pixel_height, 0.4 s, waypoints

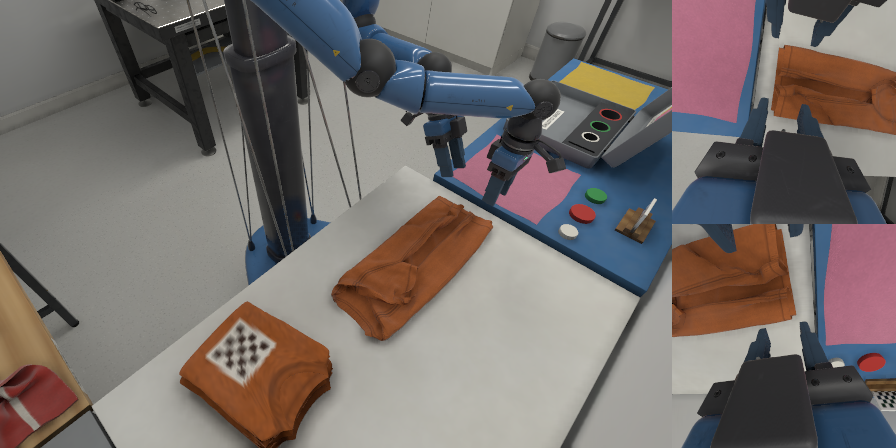R 355 629 648, -7 99 -8, 70 11 70, 44. L 273 623 730, 29 86 -41, -70 -10 -71, 44. Base. Camera 738, 0 75 66, 100 0 0

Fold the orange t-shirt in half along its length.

R487212047500500500500 L447186053500500500500 B500500500
